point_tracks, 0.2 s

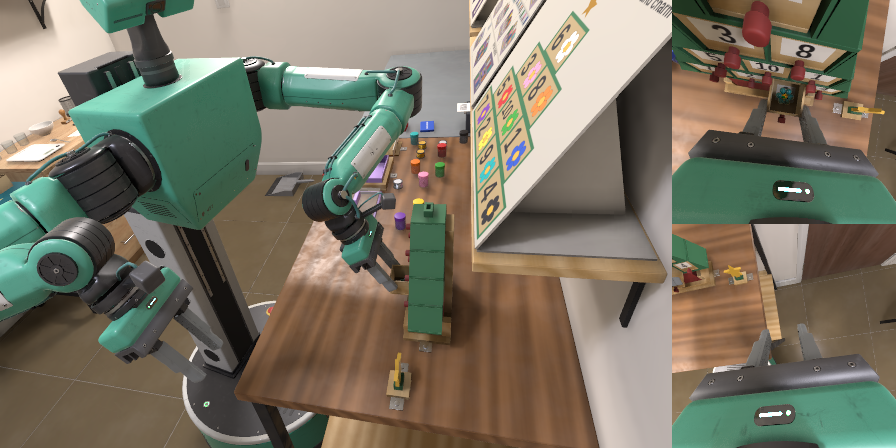R -179 181 562, 61 70 37, -24 61 -76, 40. L 112 102 832, 62 70 36, -24 61 -76, 47. Base. Camera 697, -14 -79 -59
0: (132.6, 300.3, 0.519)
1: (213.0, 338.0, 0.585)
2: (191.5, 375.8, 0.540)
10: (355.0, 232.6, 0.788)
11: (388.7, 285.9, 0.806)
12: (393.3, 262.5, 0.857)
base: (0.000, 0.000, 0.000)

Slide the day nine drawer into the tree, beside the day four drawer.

0: (132.6, 300.2, 0.519)
1: (213.0, 338.1, 0.585)
2: (191.4, 375.8, 0.540)
10: (358.6, 231.7, 0.784)
11: (391.3, 283.9, 0.808)
12: (395.2, 263.8, 0.851)
